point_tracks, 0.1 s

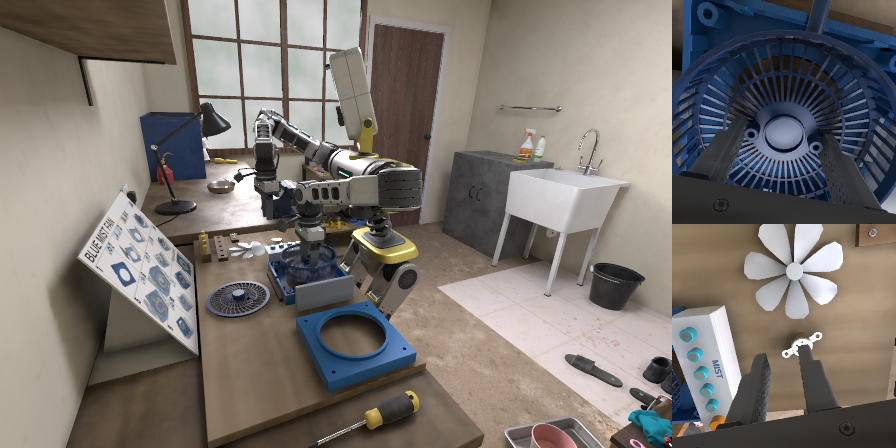R -229 -31 1068, -3 93 36, -52 -32 79, 26. L -78 112 915, -3 93 36, -41 -34 84, 65. Base. Camera 514, 3 -93 -36
0: (264.8, 178.6, 1.024)
1: (269.2, 215.9, 1.049)
2: (264.4, 211.8, 1.086)
10: (308.0, 223.1, 0.871)
11: (303.1, 255.6, 0.951)
12: (313.1, 268.9, 0.879)
base: (0.000, 0.000, 0.000)

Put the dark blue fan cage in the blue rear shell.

0: (264.7, 178.6, 1.024)
1: (269.1, 215.9, 1.049)
2: (264.3, 211.8, 1.086)
10: (308.0, 228.8, 0.878)
11: (303.7, 261.4, 0.953)
12: (312.5, 273.4, 0.889)
